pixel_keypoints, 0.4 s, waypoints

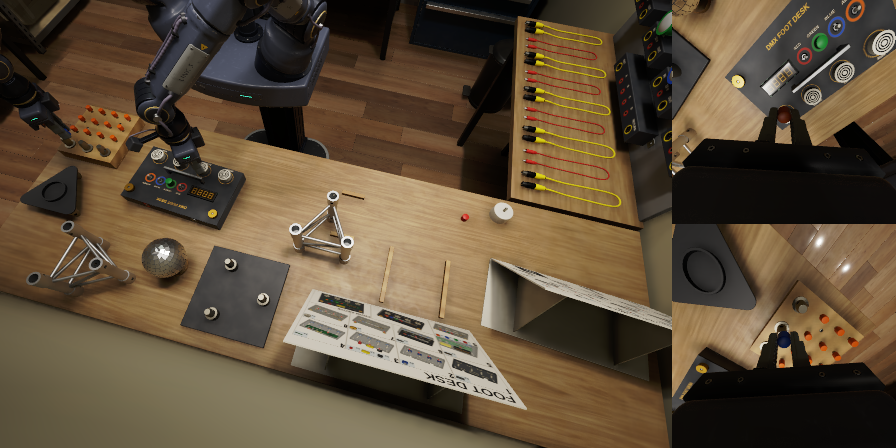R -766 -260 897, -2 40 92, -46 -82 35, 18. L -362 -153 833, -2 40 92, -44 -83 35, 18. Base. Camera 858, 3 -40 -92

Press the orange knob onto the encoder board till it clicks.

R192313500229365504228357497 L279365543305403534307412542
